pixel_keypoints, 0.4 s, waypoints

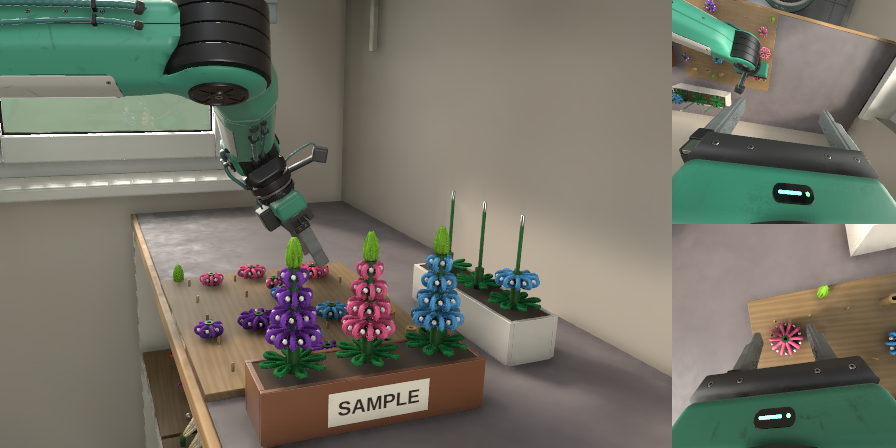R -39 48 1054, 45 80 39, 37 23 -90, 65. L -127 -343 1043, -2 97 25, -39 -24 89, 110. Base. Camera 358, 2 -97 -25

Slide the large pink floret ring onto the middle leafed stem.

R441472505468547504485569505 B500500500
